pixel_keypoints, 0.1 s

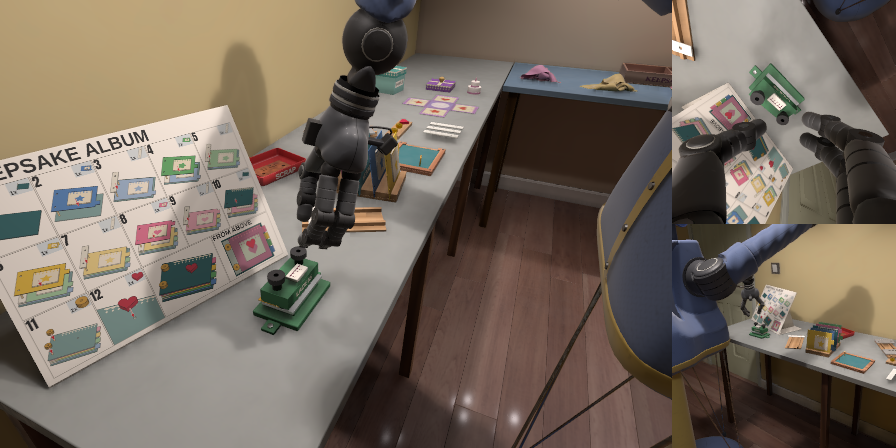R -37 -2 629, -32 82 48, 30 56 -77, 45, tips 0 -35 176, 15 33 178, -15 33 178. Base. Camera 509, 1 -84 -54

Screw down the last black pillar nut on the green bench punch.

R505383499471474495484511498t500500500i500500500m500500500 B500500500
